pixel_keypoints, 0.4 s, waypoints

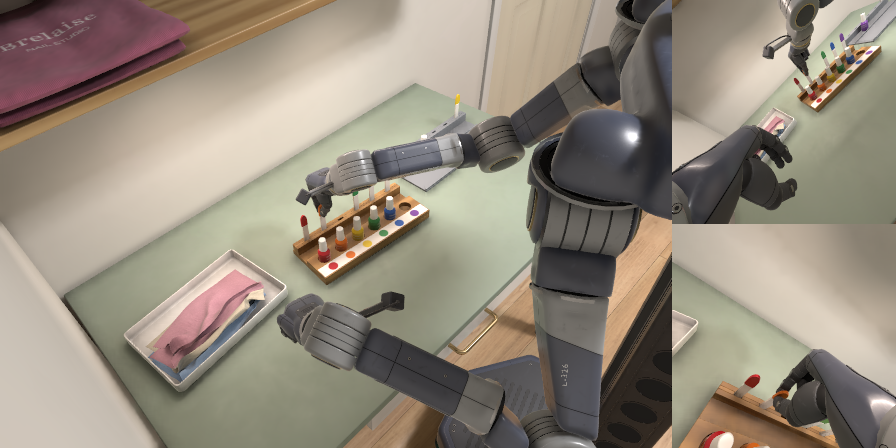R -34 -34 1168, 1 64 77, -54 -65 54, 0, tips 15 37 124, 17 51 125, 6 45 63, -10 43 56, -22 42 51. L -30 194 860, 4 65 75, 47 65 -59, 21, tips 15 -28 124, 23 -65 125, 6 -65 125, -10 -40 66, -21 -39 59. Base. Camera 895, -8 -71 -70

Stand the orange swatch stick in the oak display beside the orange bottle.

R483422502488484500482473503t504519492i504481491m500500500r500499500l501500501 L476613500488687498475654502t500500500i500499500m500499500r500500500l501500499 B500500500
